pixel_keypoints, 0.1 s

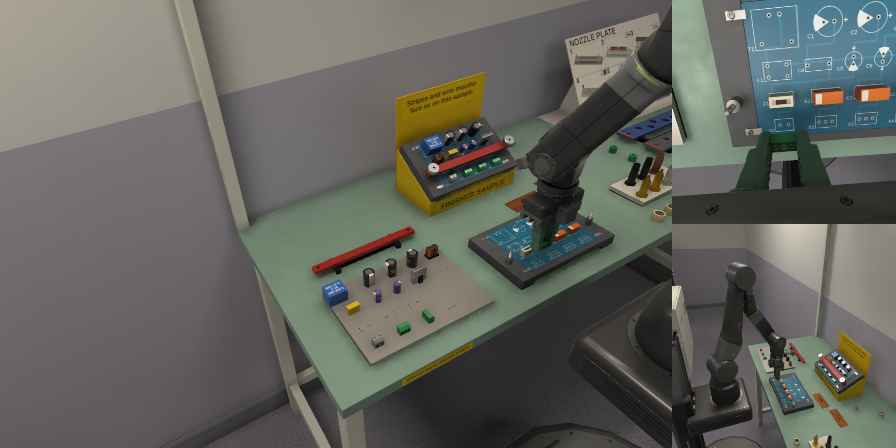R 420 37 920, 8 79 61, 88 -34 33, 22. Base. Camera 693, -8 -79 -61

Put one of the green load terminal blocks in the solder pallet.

R735442521718516524725510516 B500500500
